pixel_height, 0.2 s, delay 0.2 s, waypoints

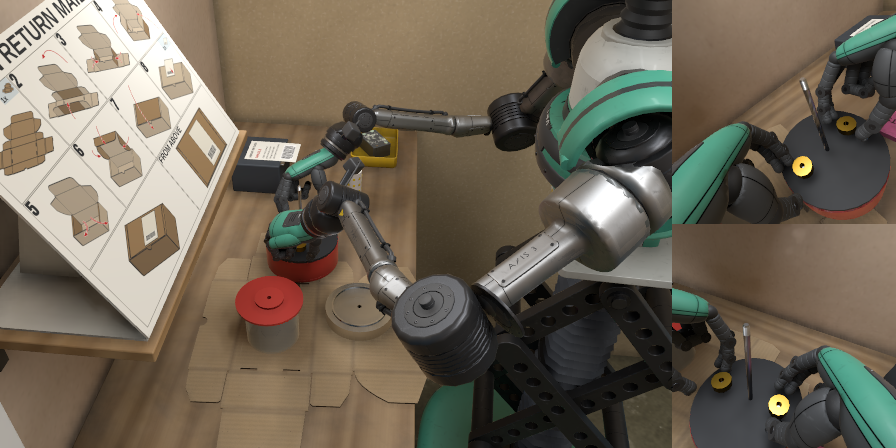R -64 764 981, -3 87 -49, -100 -3 0, 33, tips 15 24 124, 24 70 126, 7 73 126, -10 41 65, -22 40 59. L -68 764 874, 6 97 22, 94 2 -35, 31, tips 15 -24 125, 24 -70 125, 7 -70 125, -10 -40 66, -22 -39 60. Base. Camera 839, 0 62 78, 100 0 0

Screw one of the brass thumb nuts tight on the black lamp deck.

R303220063500500497503t500500500i500500500m498505503r500500500l500500500 L298237073500499499501t500500500i500500500m500500500r500501500l501500500 B500500500
